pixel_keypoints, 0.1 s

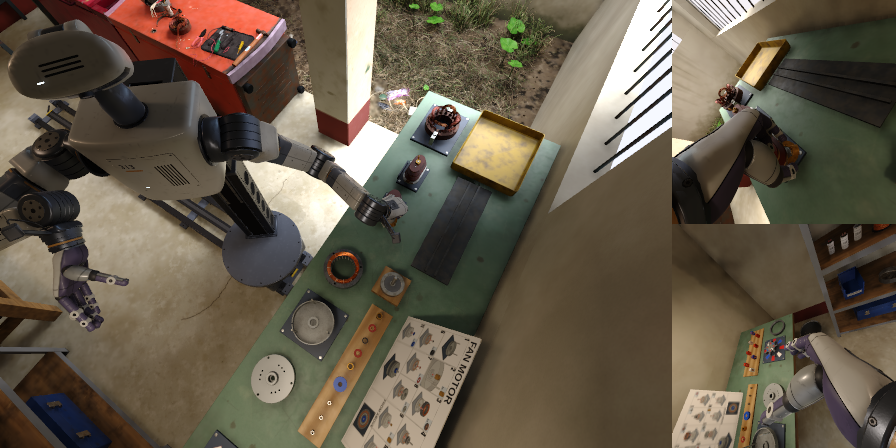R -483 167 646, 79 58 19, -60 80 5, 96, tips 15 -12 123, 21 106 124, 4 106 125, -13 107 122, -28 104 102. L 191 -12 1044, 0 36 93, -84 52 -19, 23, tips 15 -21 124, 15 -73 125, 6 -44 67, -10 -41 60, -22 -40 55. Base. Camera 1082, -5 -38 -92

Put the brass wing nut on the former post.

R217570500 L564472491552491497559486493t500495499i501505499m500500500r500500500l500500500 B500500500
